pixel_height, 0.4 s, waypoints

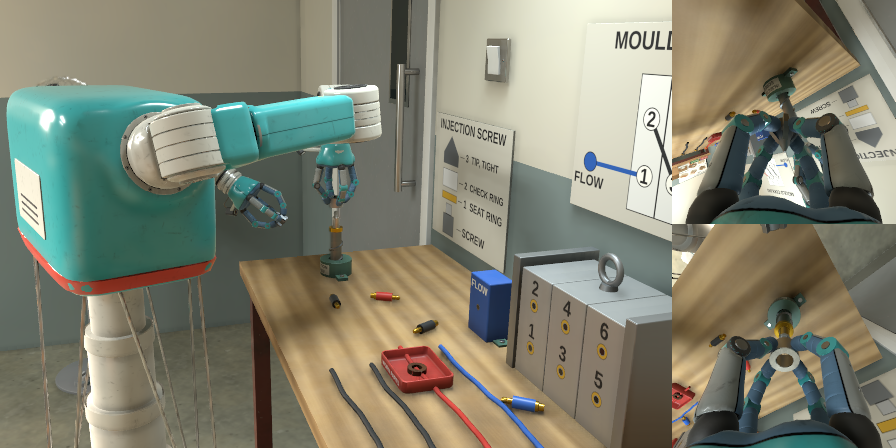R 0 346 1446, 1 100 0, 93 0 37, 25, tips 0 -18 123, 19 0 123, 0 20 122, -19 0 123. L -131 402 1489, 80 57 -20, 5 26 96, 15, tips 0 14 120, 14 0 120, 0 -15 121, -14 0 120. Base. Camera 520, 0 27 96, 100 0 0

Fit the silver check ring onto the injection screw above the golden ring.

R335204160500500500486t500515492i478500488m500479489r522500488 L277217118500500500486t500485491i481507488m502517490r519507488
